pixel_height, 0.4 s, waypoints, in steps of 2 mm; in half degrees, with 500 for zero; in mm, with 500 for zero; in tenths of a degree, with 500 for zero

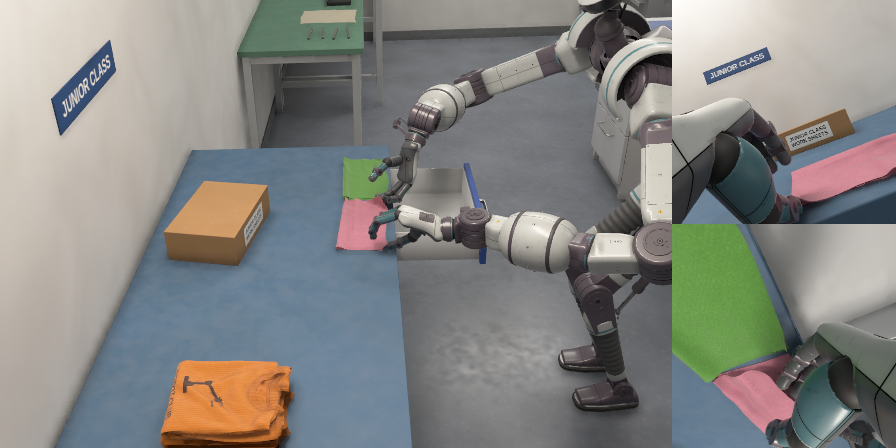R 86 1028 1956, -79 20 -58, 33 93 -13, 41, tips 22 27 153, 30 88 155, 6 88 154. L 89 1050 1704, -70 67 25, 70 72 1, 41, tips 21 -27 153, 30 -88 155, 6 -88 155. Base. Camera 1892, -2 51 86, 100 4 0

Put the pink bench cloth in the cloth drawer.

R399175446500500500501t500500500i500501500m500500500 L405225437500500500501t500500500i500500500m500499500 B500500500
